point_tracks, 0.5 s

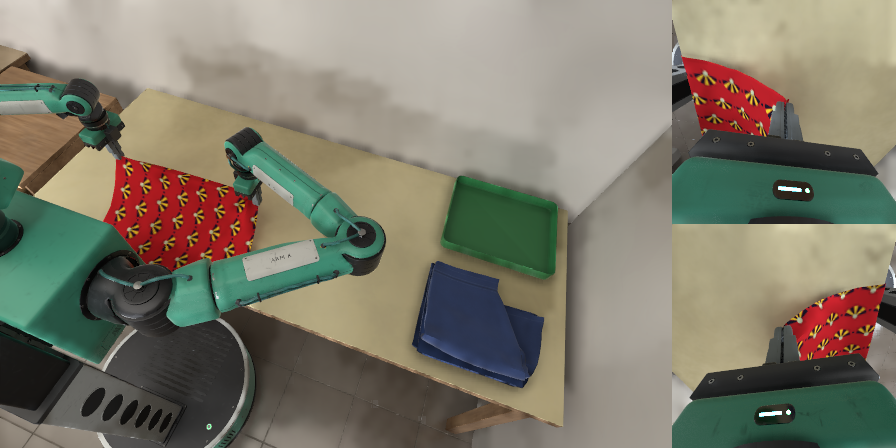R -225 -69 1048, -4 55 83, -35 77 -53, 2. L -665 -213 1121, -3 55 84, 35 -78 52, 2. Base. Camera 1006, 4 -55 -84
0: (249.5, 170.4, 0.948)
1: (257.9, 195.9, 1.053)
2: (254.4, 201.5, 1.042)
10: (97.2, 122.9, 1.021)
11: (119.6, 150.9, 1.127)
12: (114.9, 155.8, 1.116)
base: (0.000, 0.000, 0.000)

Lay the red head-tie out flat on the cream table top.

0: (253.4, 167.9, 0.965)
1: (260.9, 193.9, 1.069)
2: (257.7, 198.9, 1.058)
10: (103.4, 121.2, 1.039)
11: (124.3, 149.6, 1.144)
12: (120.0, 153.9, 1.133)
